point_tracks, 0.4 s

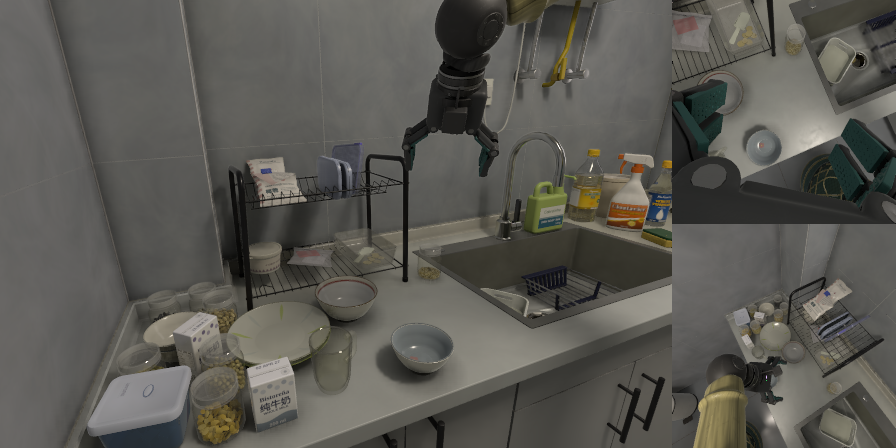R 197 -106 600, 10 68 73, 96 13 -26, 112. Camera 469, -4 -95 -31
0: (455.0, 101.1, 0.513)
1: (407.2, 161.1, 0.617)
2: (483.5, 167.3, 0.583)

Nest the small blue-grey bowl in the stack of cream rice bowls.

0: (458.9, 135.4, 0.497)
1: (409.1, 202.4, 0.578)
2: (491.7, 215.4, 0.525)
